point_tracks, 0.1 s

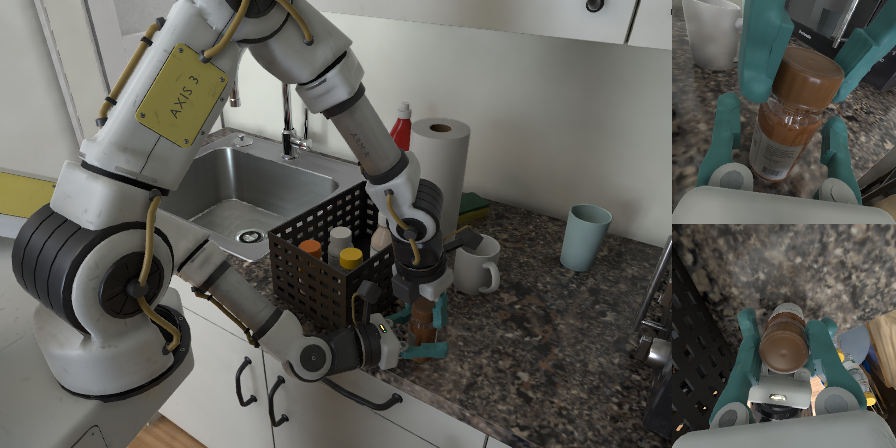R 134 126 737, 18 74 65, 67 39 -63, 37. L 139 164 763, 93 -13 34, 36 50 -79, 72. Camera 600, -1 -84 -54
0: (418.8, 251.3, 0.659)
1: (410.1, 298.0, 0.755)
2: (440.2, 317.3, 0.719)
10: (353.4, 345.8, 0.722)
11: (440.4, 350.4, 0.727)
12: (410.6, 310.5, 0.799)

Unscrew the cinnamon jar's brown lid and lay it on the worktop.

0: (418.8, 251.0, 0.658)
1: (412.5, 299.4, 0.752)
2: (437.5, 315.4, 0.721)
10: (352.8, 345.1, 0.722)
11: (432.9, 340.6, 0.743)
12: (416.2, 318.1, 0.784)
